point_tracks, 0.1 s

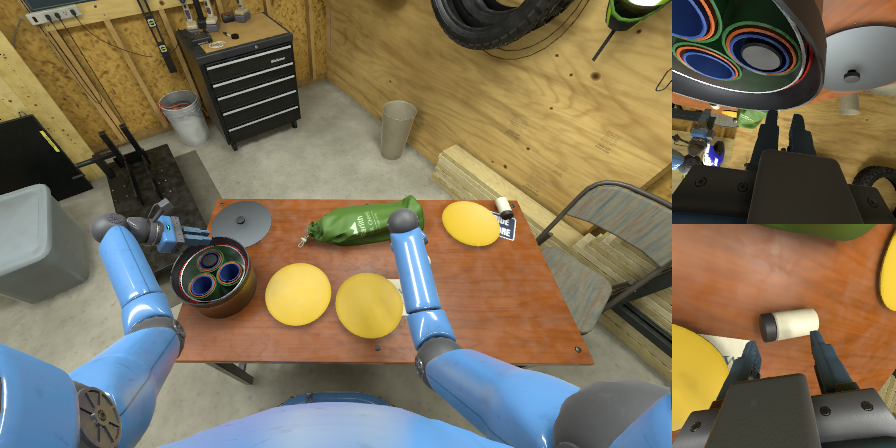R 238 100 899, 32 46 83, 80 -59 1, 58. L -383 40 842, 65 13 75, -47 -71 52, 16. Base. Head 0 54. Camera 875, 0 -59 -81
0: (406.9, 239.3, 0.799)
1: (401.3, 262.4, 0.898)
2: (421.2, 247.6, 0.899)
10: (158.5, 232.5, 0.751)
11: (202.6, 232.3, 0.851)
12: (205.3, 241.4, 0.832)
base: (0.000, 0.000, 0.000)
head: (0.000, 0.942)

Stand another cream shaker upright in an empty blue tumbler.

0: (399.8, 242.2, 0.799)
1: (396.5, 259.1, 0.908)
2: (420.9, 252.5, 0.885)
